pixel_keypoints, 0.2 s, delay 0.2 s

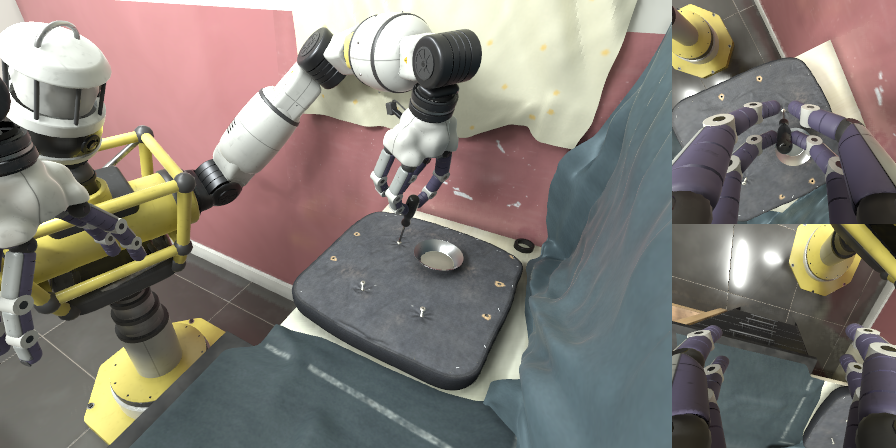R -445 114 626, 0 82 58, 24 -56 79, 202, tips 29 -117 235, 29 116 235, -29 116 235, -29 -116 235. L 163 -69 877, -6 61 79, 85 -38 36, 11, tips 29 19 235, 29 -18 235, -29 -22 235, -29 24 235. Camera 672, 0 -82 -58

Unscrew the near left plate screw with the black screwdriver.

R210515500i500500500m500500500r500500500 L574409491563457498560474484t500500500i500500500m500548474r500450474
